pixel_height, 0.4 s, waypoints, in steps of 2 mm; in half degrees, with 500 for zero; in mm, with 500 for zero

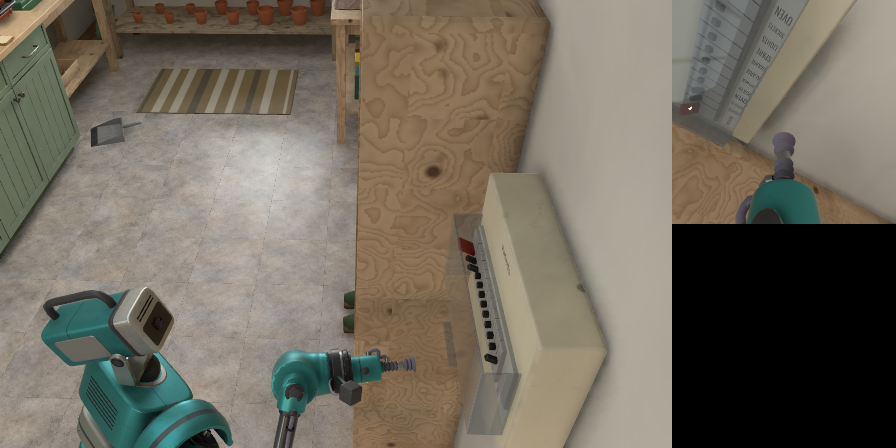R 115 754 557, 99 -3 9, 9 66 -74, 40. Camera 2122, 0 65 76, 100 1 0

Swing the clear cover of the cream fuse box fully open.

R429359690517511477500
